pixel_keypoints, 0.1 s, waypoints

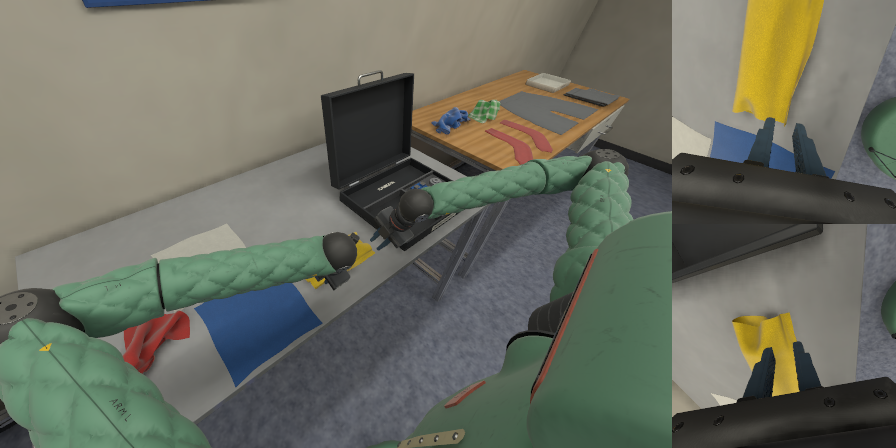R 131 58 949, -38 52 77, 57 78 -24, 24. L -32 146 849, -17 40 90, 57 78 -24, 24. Base. Camera 772, 4 -72 -69

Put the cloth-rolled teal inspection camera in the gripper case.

R560496500535516501545535498 L493556498491584497483565498 B500500500
